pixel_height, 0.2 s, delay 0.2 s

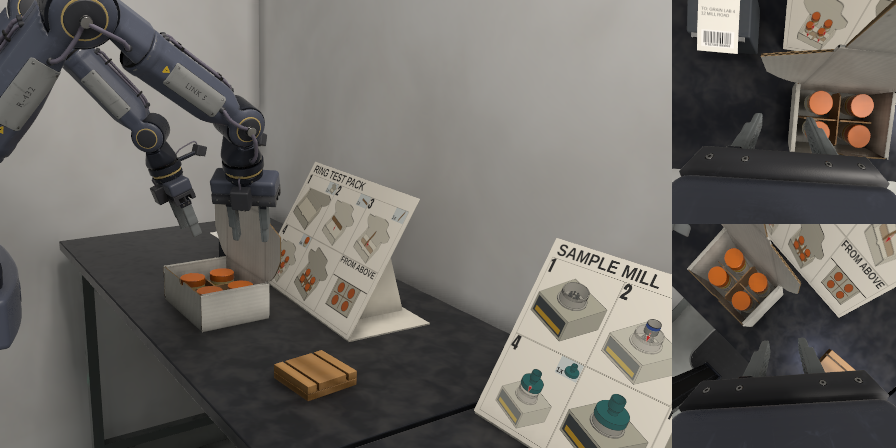R -145 367 1285, 4 94 34, 99 0 -13, 41. L -311 438 1577, 29 94 18, 53 0 -85, 62. Base. Camera 587, 1 26 97, 100 -2 0

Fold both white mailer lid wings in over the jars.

R252231220502495500500 L189224151500505500478 B500500500
